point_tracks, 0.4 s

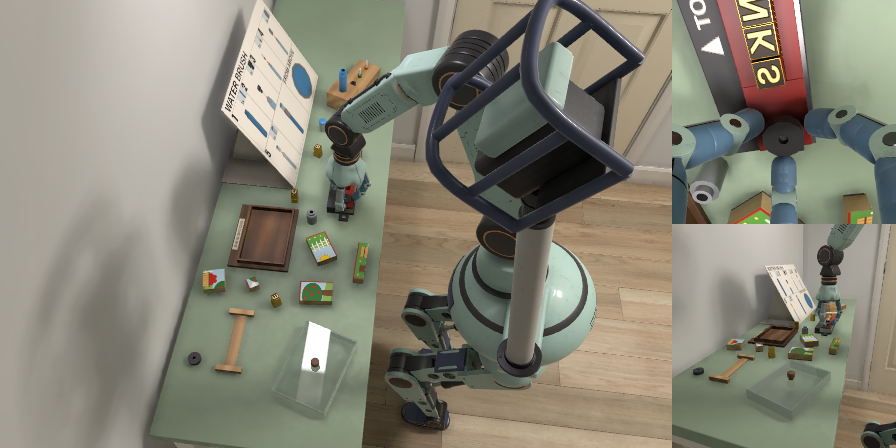R 23 -66 1500, 0 57 82, 68 60 -42, 31, tips 0 -23 147, 21 12 147, -21 12 147. Base. Camera 1243, 0 -57 -82
0: (345.2, 164.0, 1.401)
1: (337.3, 189.8, 1.511)
2: (351.7, 202.0, 1.489)
3: (0.000, -0.023, 0.147)
4: (0.021, 0.012, 0.147)
5: (-0.021, 0.012, 0.147)
base: (0.000, 0.000, 0.000)

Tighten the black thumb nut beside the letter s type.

0: (345.3, 164.1, 1.401)
1: (338.0, 190.9, 1.509)
2: (351.2, 201.2, 1.491)
3: (0.000, -0.017, 0.147)
4: (0.017, 0.009, 0.147)
5: (-0.016, 0.009, 0.147)
